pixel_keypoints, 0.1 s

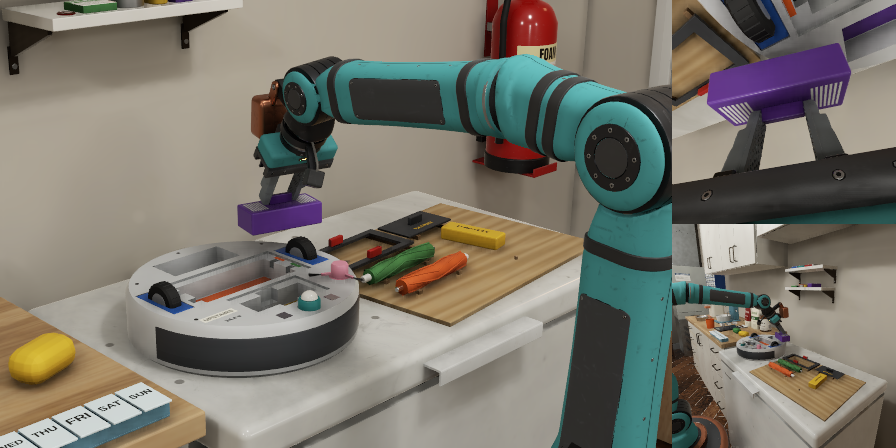R -87 -48 1729, -29 62 73, -86 17 -48, 39. Camera 684, 1 -94 -33

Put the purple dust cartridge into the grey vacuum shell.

R422387481402466474391470483
